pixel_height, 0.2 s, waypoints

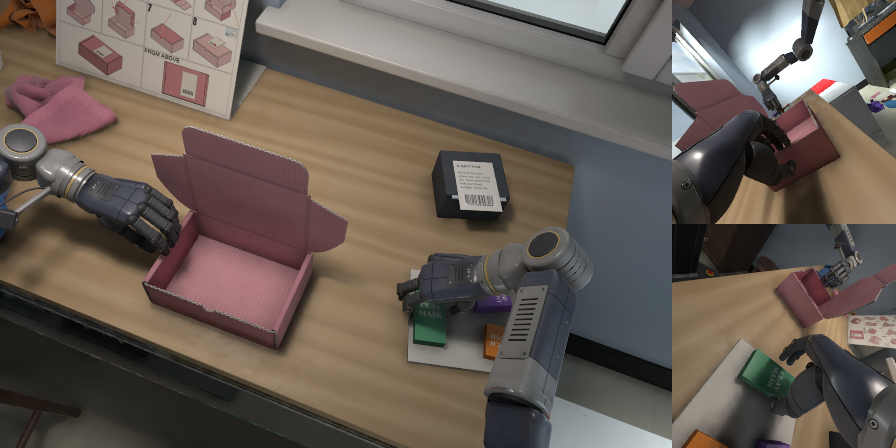R 218 764 376, 2 99 16, -99 0 12, 60, tips 15 10 124, 24 84 125, 6 84 125, -10 40 66, -22 39 60. L -229 735 450, 50 84 -18, -80 54 28, 23, tips 15 -28 124, 21 -66 125, 4 -66 125, -12 -67 121, -27 -68 109. Base. Camera 807, 7 82 57, 100 -8 0

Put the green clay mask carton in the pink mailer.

R429309026500500500501t500500500i500500500m500499500r500499500l501500500 L156247068500500501499t500499500i500499501m500505499r500500500l500500500 B500500500
